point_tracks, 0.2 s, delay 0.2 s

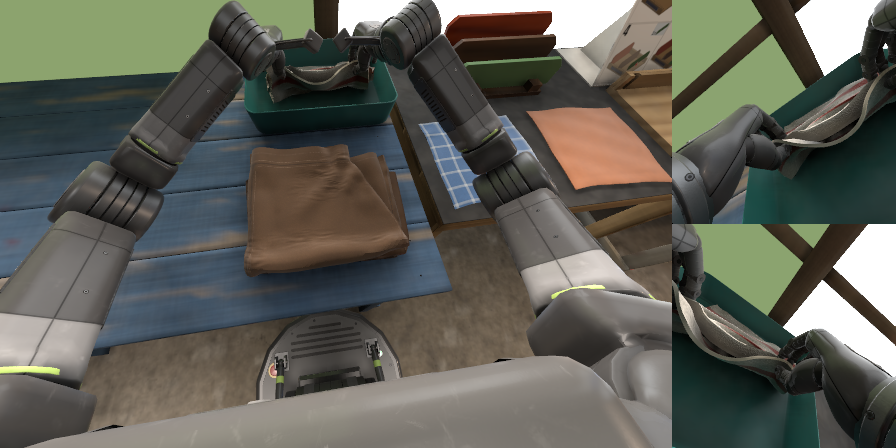R 52 -376 556, -15 11 98, -19 -98 8, 4, tips 20 46 120, 24 65 126, 5 64 126, -13 57 122, -28 59 109. L -127 -355 540, 1 8 100, 8 99 -8, 2, tips 15 -46 121, 16 -63 126, 3 -62 126, -13 -54 122, -28 -56 109. Base. Head -8 52. Camera 1199, 3 -43 -90
0: (371.7, 20.0, 0.438)
1: (357.2, 72.9, 0.555)
2: (355.3, 63.8, 0.557)
3: (0.020, 0.046, 0.120)
4: (0.024, 0.065, 0.126)
5: (0.005, 0.064, 0.126)
6: (-0.013, 0.057, 0.122)
7: (-0.028, 0.059, 0.109)
10: (264.9, 24.7, 0.420)
11: (281.4, 77.1, 0.539)
12: (280.9, 68.4, 0.541)
13: (0.015, -0.046, 0.121)
14: (0.016, -0.063, 0.126)
15: (0.003, -0.062, 0.126)
16: (-0.013, -0.054, 0.122)
17: (-0.028, -0.056, 0.109)
base: (0.000, 0.000, 0.000)
head: (-0.139, 0.908)

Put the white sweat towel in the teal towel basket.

0: (371.7, 34.7, 0.447)
1: (357.6, 84.8, 0.563)
2: (356.0, 77.5, 0.565)
3: (0.021, 0.073, 0.104)
4: (0.020, 0.040, 0.116)
5: (0.005, 0.052, 0.120)
6: (-0.013, 0.057, 0.121)
10: (267.5, 40.0, 0.429)
11: (283.7, 89.9, 0.546)
12: (283.2, 82.3, 0.549)
13: (0.020, -0.075, 0.104)
14: (0.020, -0.037, 0.115)
15: (0.004, -0.048, 0.120)
head: (-0.141, 0.908)
